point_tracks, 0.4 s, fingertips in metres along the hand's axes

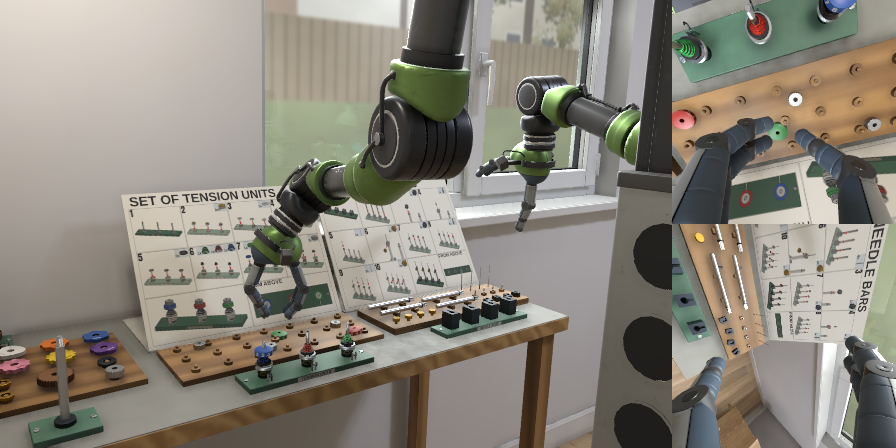R 355 -58 1242, -29 58 76, -39 -80 46, 126, tips 0 -75 146, 12 74 147, -12 74 147. L -107 154 1054, -2 98 18, -98 2 -22, 23, tips 0 21 145, 12 -20 147, -12 -20 147. Base. Camera 423, 2 -98 -19
0: (531.9, 158.5, 1.151)
1: (519.4, 223.3, 1.208)
2: (483.8, 170.3, 1.276)
3 thumb: (0.000, -0.075, 0.146)
4 index: (0.012, 0.074, 0.147)
5 middle: (-0.012, 0.074, 0.147)
10: (276.0, 243.2, 1.032)
11: (264.0, 308.5, 1.049)
12: (287.8, 307.2, 1.059)
13 thumb: (0.000, 0.021, 0.145)
14 index: (0.012, -0.020, 0.147)
15 middle: (-0.012, -0.020, 0.147)
base: (0.000, 0.000, 0.000)

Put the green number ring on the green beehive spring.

0: (532.2, 158.5, 1.151)
1: (519.5, 223.3, 1.208)
2: (484.0, 170.2, 1.276)
10: (278.2, 251.5, 1.061)
11: (266.6, 314.9, 1.078)
12: (289.9, 313.5, 1.088)
